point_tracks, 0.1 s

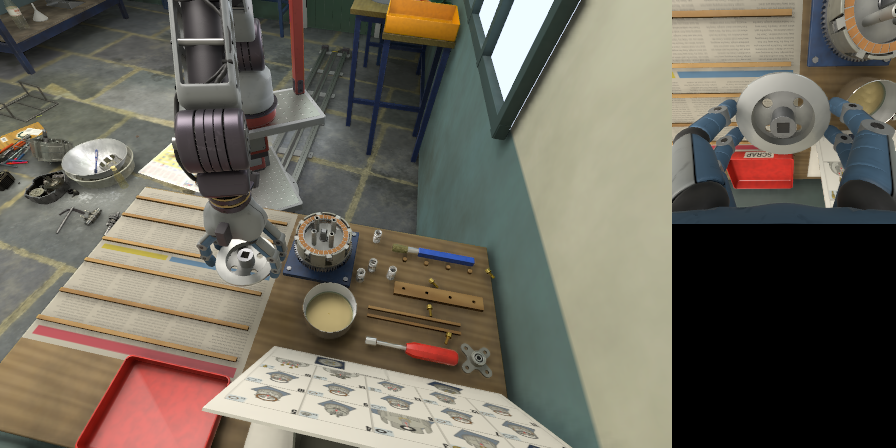R -163 61 586, -6 65 76, 98 17 -7, 99, tips 19 -59 147, 18 57 147, -18 57 147, -18 -58 147. Camera 626, 5 -63 -77
0: (233.8, 212.1, 0.495)
1: (214.2, 251.0, 0.590)
2: (277.3, 262.5, 0.582)
3: (0.019, -0.059, 0.147)
4: (0.018, 0.057, 0.147)
5: (-0.018, 0.057, 0.147)
6: (-0.018, -0.058, 0.147)

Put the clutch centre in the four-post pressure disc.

0: (257.9, 193.6, 0.501)
1: (239.0, 236.4, 0.595)
2: (294.2, 245.1, 0.588)
3: (0.018, -0.051, 0.147)
4: (0.018, 0.045, 0.148)
5: (-0.018, 0.045, 0.148)
6: (-0.018, -0.046, 0.148)
